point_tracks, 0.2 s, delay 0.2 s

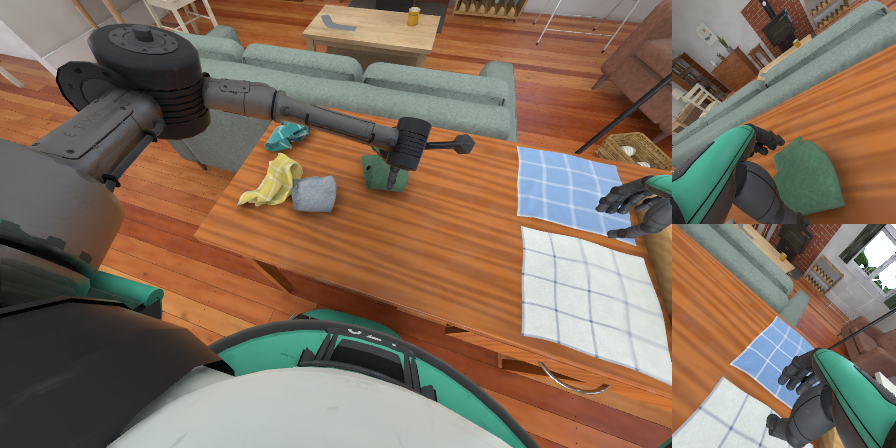R 513 -8 416, 4 46 89, 26 -86 44, 40, tips 15 19 124, 21 74 125, 4 74 125, -12 75 121, -28 77 109. L 129 -147 559, 3 36 93, 2 93 -36, 96, tips 15 11 123, 21 -103 125, 4 -106 125, -13 -104 122, -28 -103 103. Base. Head 15 55. Camera 1276, -3 -47 -88
0: (702.8, 177.0, 0.310)
1: (615.8, 232.8, 0.403)
2: (606.7, 205.3, 0.429)
3: (0.015, 0.019, 0.124)
4: (0.021, 0.074, 0.125)
5: (0.004, 0.074, 0.125)
6: (-0.012, 0.075, 0.121)
7: (-0.028, 0.077, 0.109)
10: (397.4, 127.5, 0.447)
11: (389.1, 184.2, 0.538)
12: (384.3, 145.2, 0.580)
13: (0.015, 0.011, 0.123)
14: (0.021, -0.103, 0.125)
15: (0.004, -0.106, 0.125)
16: (-0.013, -0.104, 0.122)
17: (-0.028, -0.103, 0.103)
base: (0.000, 0.000, 0.000)
head: (0.261, 0.961)

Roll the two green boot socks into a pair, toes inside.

0: (702.9, 177.0, 0.310)
1: (615.8, 232.7, 0.403)
2: (606.8, 205.4, 0.429)
7: (-0.028, 0.076, 0.109)
10: (394.4, 141.2, 0.475)
11: (387.0, 192.4, 0.567)
12: (382.4, 154.3, 0.607)
13: (0.015, 0.012, 0.123)
14: (0.021, -0.105, 0.125)
16: (-0.013, -0.106, 0.122)
17: (-0.028, -0.104, 0.103)
